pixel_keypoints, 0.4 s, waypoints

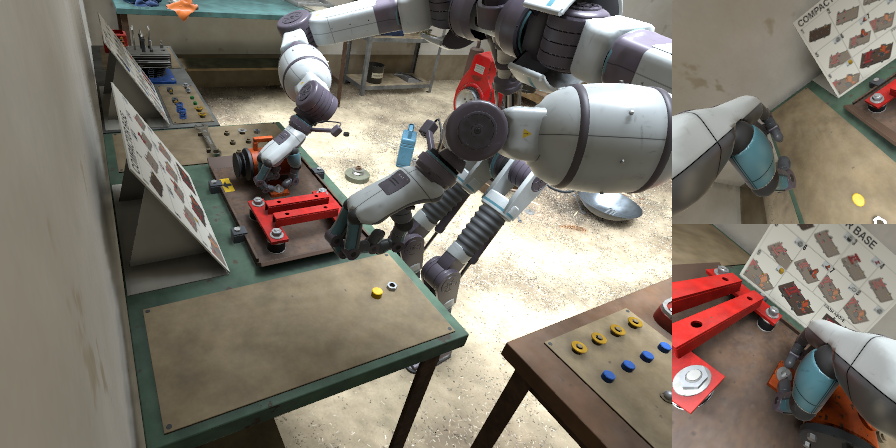R -158 -91 1139, -12 81 57, -82 24 -52, 11, tips 24 34 133, 26 78 135, 8 54 86. L 49 53 696, -12 81 57, 92 -12 37, 16, tips 24 -33 133, 26 -84 135, 9 -54 93. Base. Camera 608, 12 -81 -57

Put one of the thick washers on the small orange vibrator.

R442387500446446502434451498t500495500i499507500m500500501 L542453500536544499520549501t500500500i500500500m500500499
